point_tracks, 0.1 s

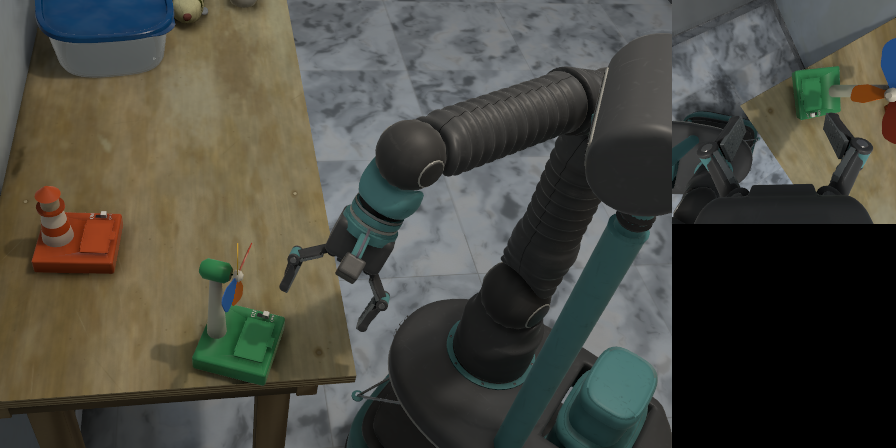R -16 104 948, -43 78 45, -89 -46 -4, 96. Camera 867, 10 -68 -72
0: (364.6, 232.0, 0.893)
1: (362.5, 326.6, 0.950)
2: (281.1, 284.5, 0.945)

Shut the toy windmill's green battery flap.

done
